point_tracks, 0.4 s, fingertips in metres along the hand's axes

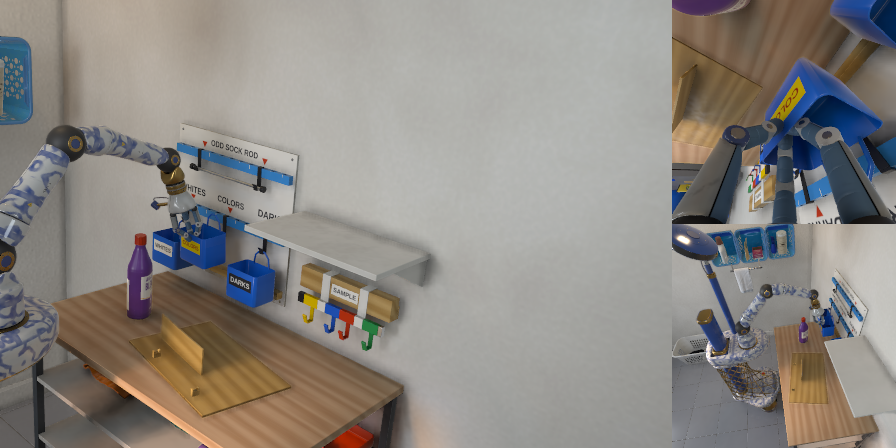R -452 38 2055, 20 91 36, 67 -39 63, 0, tips 0 -9 146, 6 5 146, -5 5 147. Base. Camera 1759, 11 -95 -30
0: (179.4, 199.6, 2.012)
1: (187.7, 236.5, 2.048)
2: (192.9, 233.9, 2.061)
3 thumb: (0.000, -0.009, 0.146)
4 index: (0.006, 0.005, 0.146)
5 middle: (-0.005, 0.005, 0.147)
base: (0.000, 0.000, 0.000)

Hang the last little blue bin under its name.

0: (181.4, 213.2, 2.040)
1: (189.5, 249.1, 2.078)
2: (194.7, 246.2, 2.092)
3 thumb: (0.000, 0.004, 0.140)
4 index: (-0.009, -0.006, 0.135)
5 middle: (0.010, -0.006, 0.136)
